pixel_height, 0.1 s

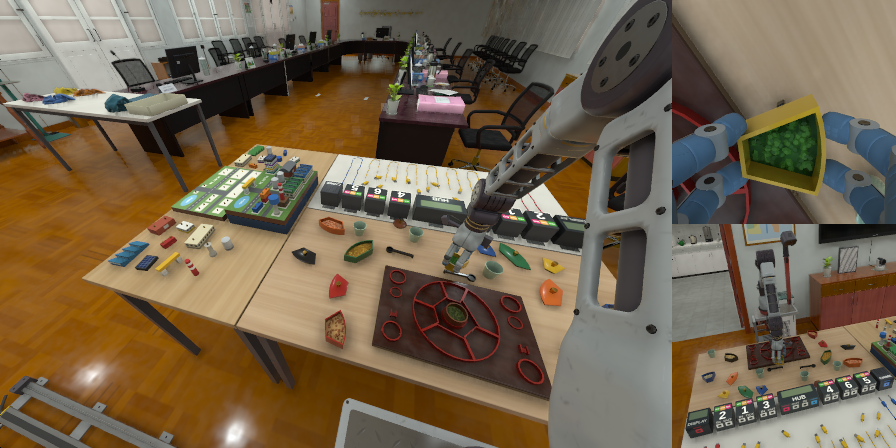R 388 573 456, 0 100 0, 71 0 70, 47, tips 19 -32 146, 18 31 146, -18 32 146, -18 -33 146. Base. Head 15 42. Camera 654, 0 67 74, 100 0 0

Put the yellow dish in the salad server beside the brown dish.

R457273081500471500485t499509498i500484496m500484496r500518496 B500500500 E500500
